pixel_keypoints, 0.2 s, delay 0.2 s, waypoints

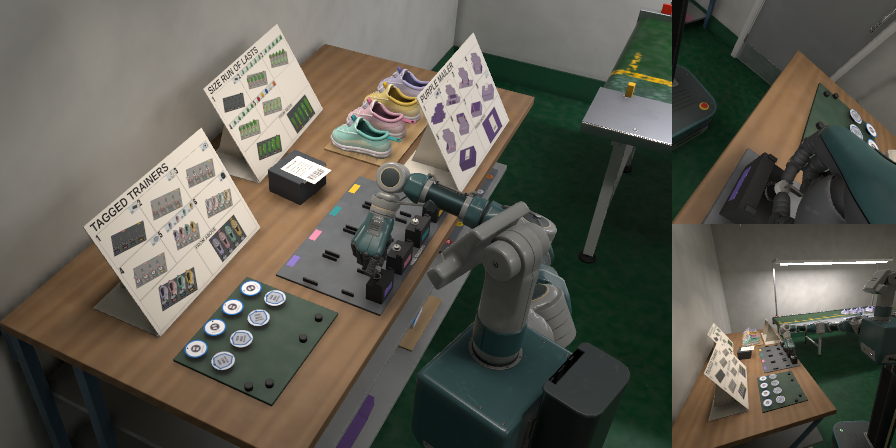R 91 109 1762, -1 76 65, -47 57 -67, 3, tips 18 34 106, 18 58 108, 7 45 64, -10 42 57, -22 41 52. Base. Camera 2115, 0 -76 -65

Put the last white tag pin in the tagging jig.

R541512501540567500537573502t500502499i500496499m500500500r500500500l501499501 B500499500
